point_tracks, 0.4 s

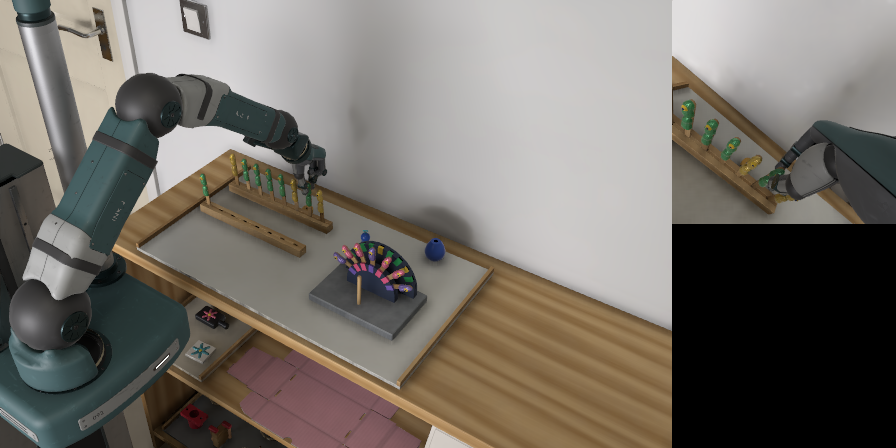R -60 -83 1663, -3 78 63, 60 -49 63, 1, tips 15 35 125, 16 57 126, 6 44 75. Base. Camera 1075, 0 -79 -62
0: (307.8, 139.2, 1.587)
1: (304.7, 187.3, 1.656)
2: (310.6, 183.0, 1.669)
3: (0.015, 0.035, 0.125)
4: (0.016, 0.057, 0.126)
5: (0.006, 0.044, 0.075)
base: (0.000, 0.000, 0.000)

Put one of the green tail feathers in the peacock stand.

0: (307.7, 135.5, 1.581)
1: (304.6, 183.9, 1.650)
2: (310.4, 179.7, 1.663)
3: (0.015, 0.035, 0.124)
4: (0.016, 0.056, 0.125)
5: (0.006, 0.044, 0.073)
